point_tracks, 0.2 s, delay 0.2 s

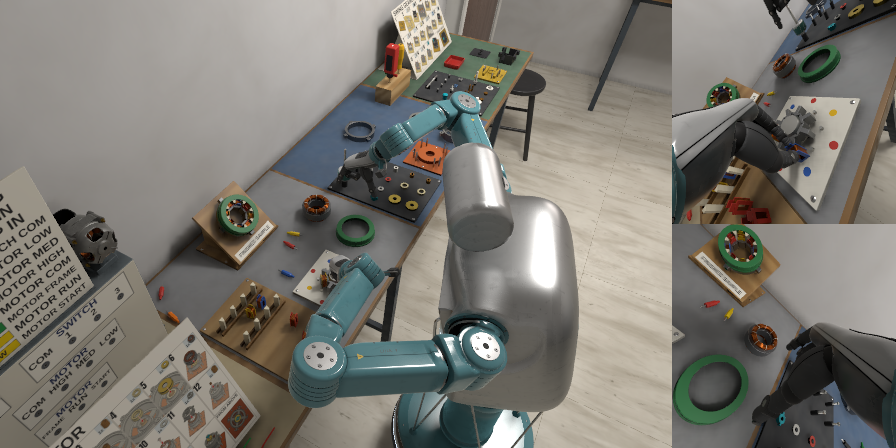R 59 -108 1420, 0 70 71, -87 -36 35, 72, tips 16 -12 123, 15 106 124, 6 43 74. L 17 162 1259, -3 67 75, 50 66 -57, 3, tips 15 -33 124, 16 -57 125, 6 -44 64. Base. Camera 1062, 0 -70 -71
0: (356.3, 153.3, 1.334)
1: (369.1, 191.4, 1.404)
2: (341.5, 181.0, 1.436)
3: (0.016, -0.012, 0.123)
4: (0.015, 0.106, 0.124)
5: (0.006, 0.043, 0.074)
10: (343.5, 257.0, 1.170)
11: (343.7, 288.6, 1.253)
12: (339.2, 282.1, 1.266)
13: (0.015, -0.033, 0.124)
14: (0.016, -0.057, 0.125)
15: (0.006, -0.044, 0.064)
base: (0.000, 0.000, 0.000)

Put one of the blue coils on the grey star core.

0: (356.4, 153.2, 1.334)
1: (369.1, 191.3, 1.403)
2: (341.5, 181.0, 1.436)
4: (0.015, 0.107, 0.123)
10: (342.1, 256.5, 1.171)
11: (341.3, 286.7, 1.257)
12: (338.3, 280.6, 1.269)
13: (0.017, -0.045, 0.121)
14: (0.018, -0.046, 0.121)
15: (0.006, -0.045, 0.063)
